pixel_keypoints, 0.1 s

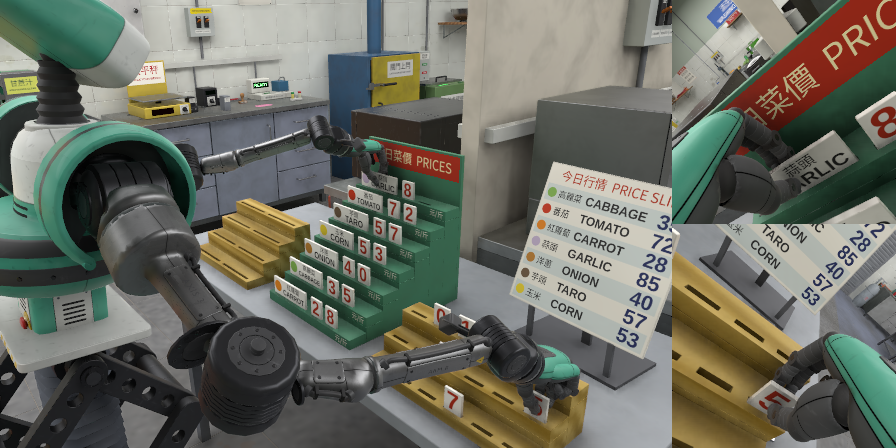R 316 277 876, 19 87 46, 76 -43 49, 8, tips 15 35 125, 23 59 126, 6 59 126, -10 41 66, -22 39 60. L 108 -117 1435, 31 77 55, -70 58 -41, 4, tips 16 -37 125, 24 -56 126, 7 -56 126, -10 -43 56, -22 -42 51. Base. Camera 662, -3 -94 -35

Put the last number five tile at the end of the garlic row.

R698675500697769503705757498t500505500i500494500m500494500r500500499l501500499 L528371501537436500545427502t500501499i500499499m500499500r500500500l501501500 B500500500
